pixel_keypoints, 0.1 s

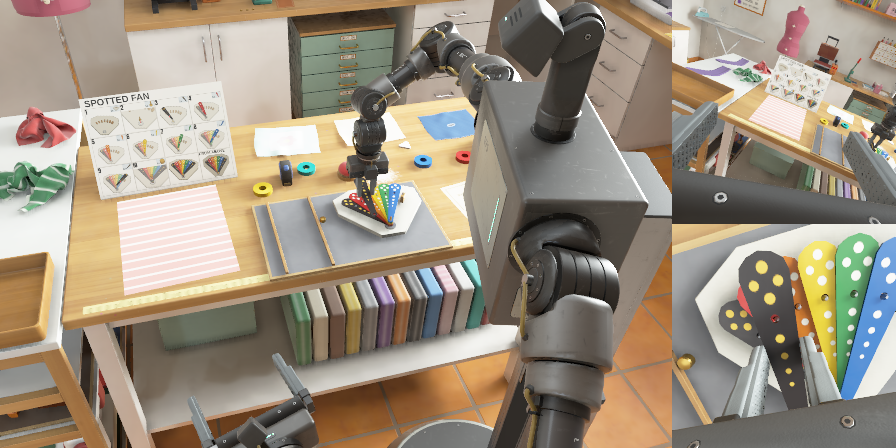R 86 -95 1744, -2 73 69, 97 -14 18, 28. L -128 212 789, -49 -50 71, 87 -39 32, 110. Camera 1152, 1 -76 -65

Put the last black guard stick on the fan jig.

R549398503543448505550449500 L440844500446705500356775500
